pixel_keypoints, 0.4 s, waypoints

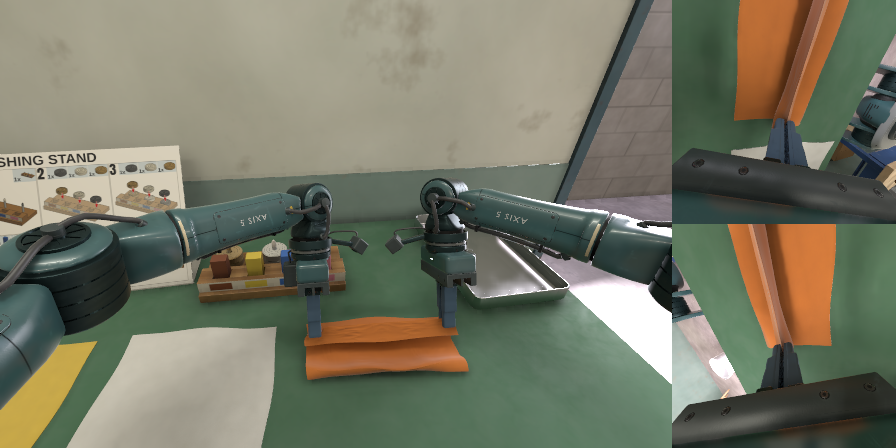R 190 162 526, 6 99 11, -8 -10 99, 3. L -36 173 511, 4 99 10, 11 9 -99, 3. Base. Head -6 31. Camera 467, 0 -85 -52

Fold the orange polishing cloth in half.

R602542553607643543603638532 L475551559479656549479650538 E500500
